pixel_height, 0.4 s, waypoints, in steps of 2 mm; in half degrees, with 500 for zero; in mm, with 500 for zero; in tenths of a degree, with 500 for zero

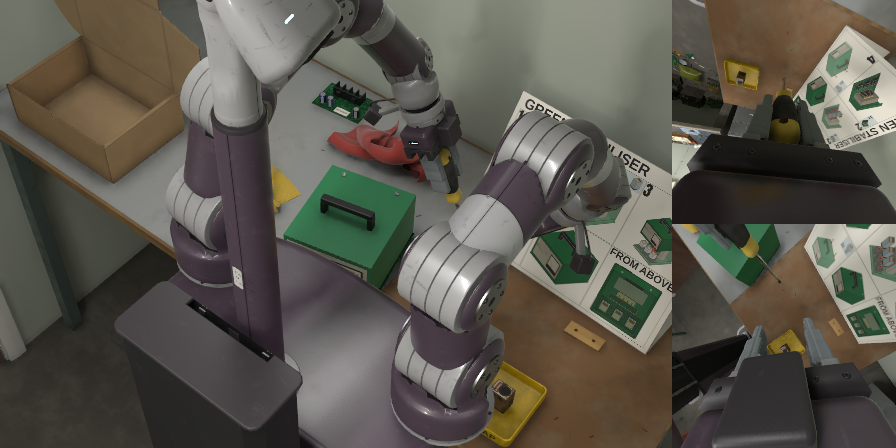R 289 1165 993, -27 88 39, 91 9 42, 54. L 175 1178 1116, 33 93 -17, 52 -2 86, 33. Base. Camera 2313, 0 76 65, 100 0 0

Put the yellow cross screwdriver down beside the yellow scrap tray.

R499206582512453485500 L460196567499517484467 B500500500
